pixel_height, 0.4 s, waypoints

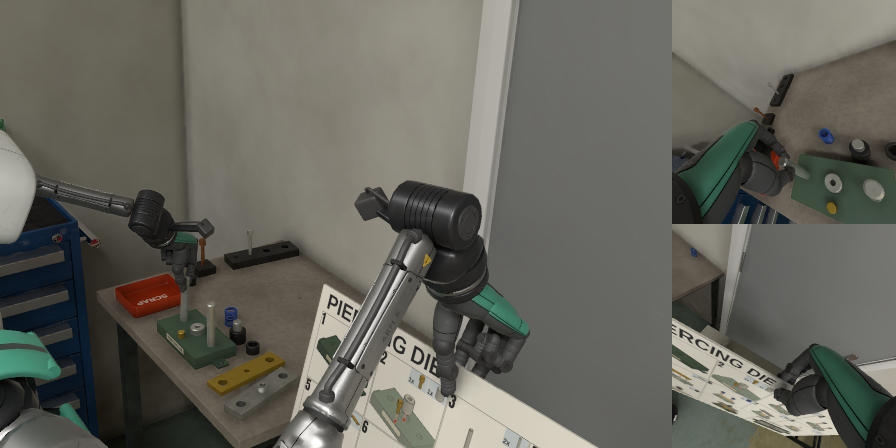R 143 504 722, -14 98 -11, 79 18 59, 0, tips 16 39 124, 24 50 126, 6 52 124, -10 43 56, -22 42 51. L -263 797 1447, 2 100 2, -24 3 -97, 2, tips 16 -35 124, 16 -59 125, 7 -45 62, -10 -43 56, -22 -42 51. Base. Camera 907, 2 42 91, 100 -4 0

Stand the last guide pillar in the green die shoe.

R454378404500500500500t510536480i492477488m498487492r500499500l501499501 L182291088498500502498t504470486i507531485m500500500r500500500l501501501 B500500500
